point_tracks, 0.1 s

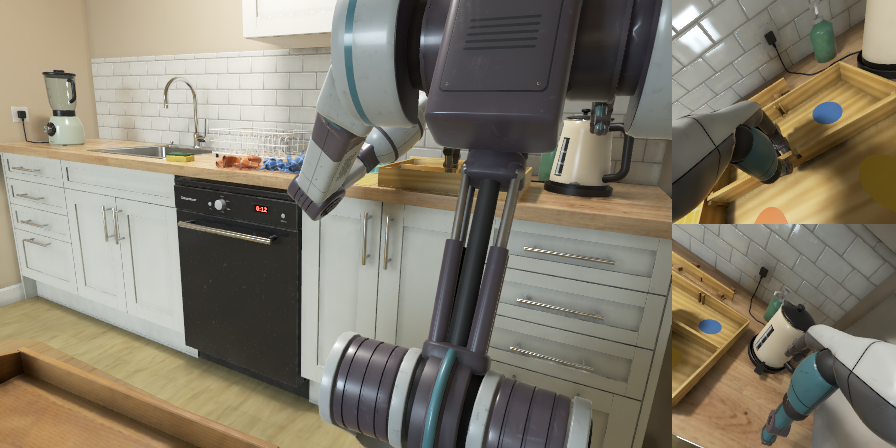R 653 -239 1079, -3 97 25, 48 -21 85, 119, tips 21 -14 152, 30 130 154, 6 130 155. L 354 -171 1353, 1 97 23, -48 21 -85, 5, tips 21 -44 154, 30 -70 155, 7 -70 154. Base. Camera 1128, 3 -97 -25
0: (607.0, 76.0, 1.048)
1: (599.1, 127.4, 1.019)
2: (597.0, 126.3, 1.138)
3: (0.021, -0.014, 0.152)
4: (0.030, 0.130, 0.154)
5: (0.006, 0.130, 0.155)
10: (450.4, 128.7, 1.325)
11: (447.5, 168.5, 1.342)
12: (449.6, 167.7, 1.364)
13: (0.021, -0.044, 0.154)
14: (0.030, -0.070, 0.155)
15: (0.007, -0.070, 0.154)
base: (0.000, 0.000, 0.000)

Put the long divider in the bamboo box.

0: (606.9, 75.9, 1.048)
1: (599.1, 127.4, 1.019)
2: (596.9, 126.2, 1.138)
10: (450.3, 129.2, 1.326)
11: (447.4, 169.0, 1.342)
12: (449.5, 168.2, 1.364)
13: (0.022, -0.045, 0.153)
14: (0.030, -0.071, 0.154)
